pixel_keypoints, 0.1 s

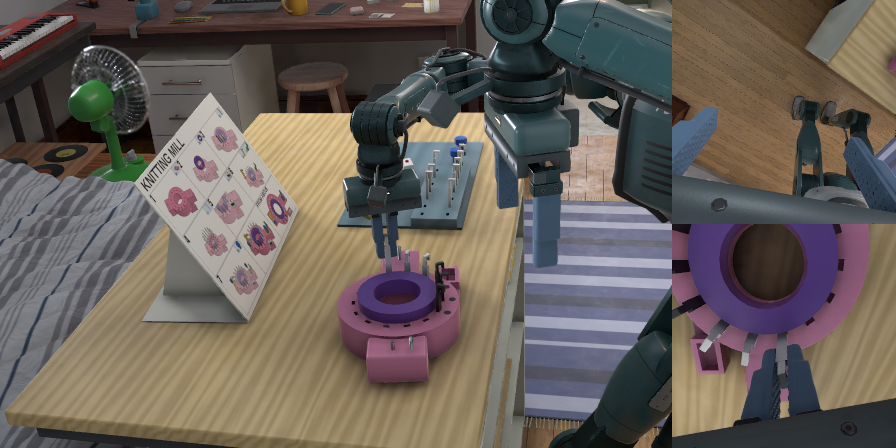R 78 38 1423, 9 88 47, -99 15 -8, 8. L 178 -1 862, 10 88 46, -11 -45 89, 110. Base. Camera 800, -10 -88 -46

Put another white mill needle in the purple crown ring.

R544436503557538503542541503 B500500500
